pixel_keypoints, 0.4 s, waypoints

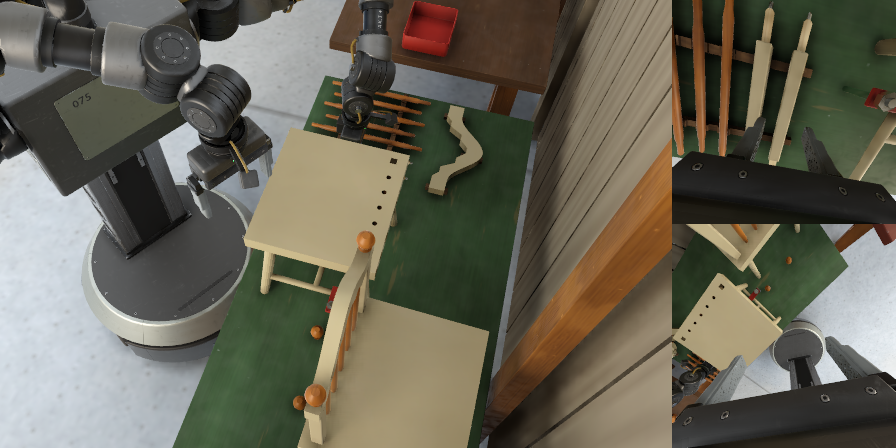R -160 -57 1011, -1 51 86, -75 57 -34, 110. L 48 -188 1611, -1 51 86, -28 83 -49, 51. Base. Camera 1375, 1 -51 -86

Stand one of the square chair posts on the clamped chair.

R390376500 L519350508514408509520381506 B500500501
